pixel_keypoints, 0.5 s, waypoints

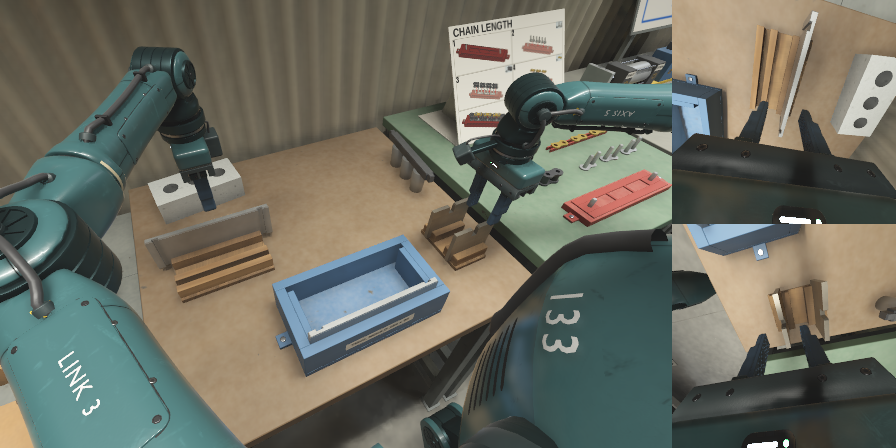R 272 -28 633, -2 69 72, -44 -66 61, 44. L -227 -52 599, -2 69 72, -44 -65 62, 44. Base. Camera 572, 2 -69 -72

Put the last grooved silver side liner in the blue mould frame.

R670394500 L341358510359432508366464510 B499500500
